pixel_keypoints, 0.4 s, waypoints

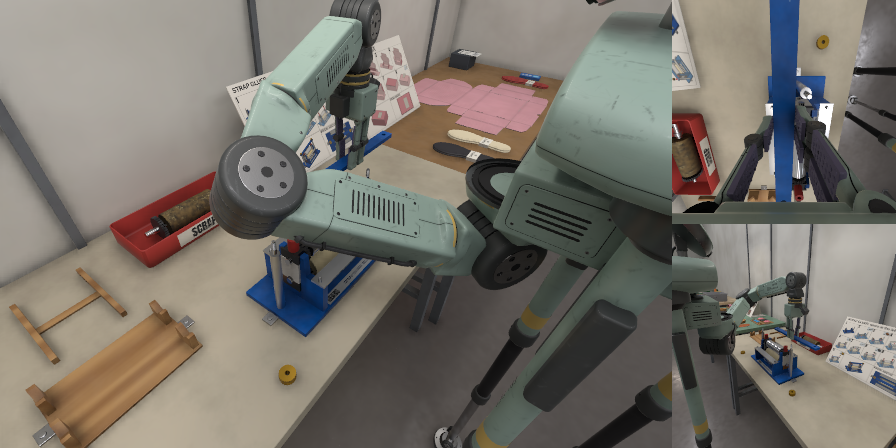R 25 -144 735, -3 76 65, 80 41 -44, 26. Base. Camera 1385, 3 -76 -65

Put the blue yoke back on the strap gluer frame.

R495329364486418377502427380 B500500500
